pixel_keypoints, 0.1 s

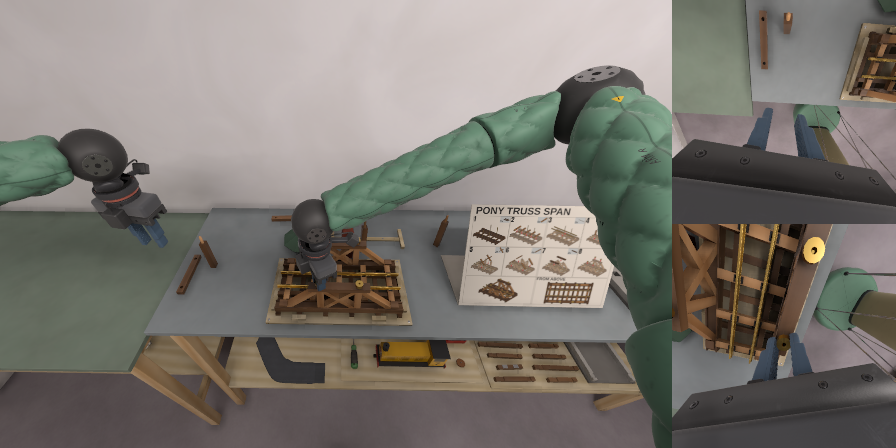R -43 146 666, 0 73 69, 47 61 -64, 18. L -410 35 592, 0 73 69, 98 12 -13, 32. Base. Head 1 43. Camera 1595, 0 -73 -69

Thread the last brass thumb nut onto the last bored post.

R479539502482580495481590510 B500500500 E499500
